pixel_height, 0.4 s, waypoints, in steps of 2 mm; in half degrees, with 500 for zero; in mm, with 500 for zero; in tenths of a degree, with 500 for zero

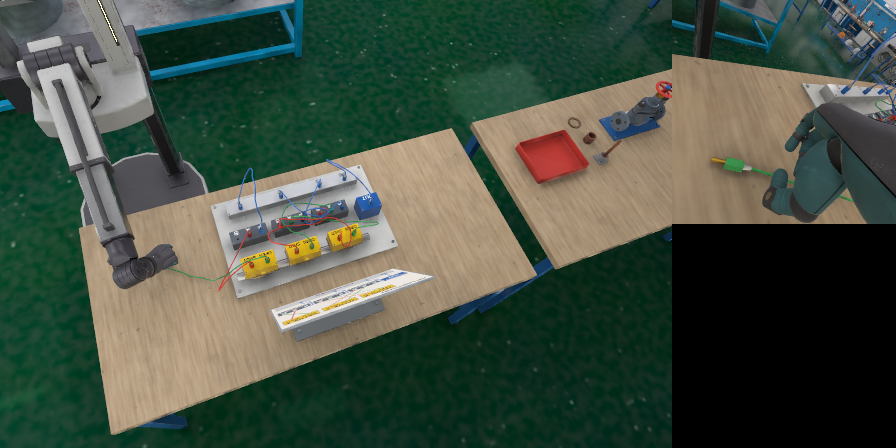R -447 1416 515, -11 99 2, 47 4 88, 9, tips 17 28 104, 18 68 105, 6 36 87, -8 32 79, -18 32 70. Base. Camera 2276, 8 90 43, 100 -9 0

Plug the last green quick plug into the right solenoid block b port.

R159265412512491507499t500500500i499500500m500500499r500500500l500500500 B500500500
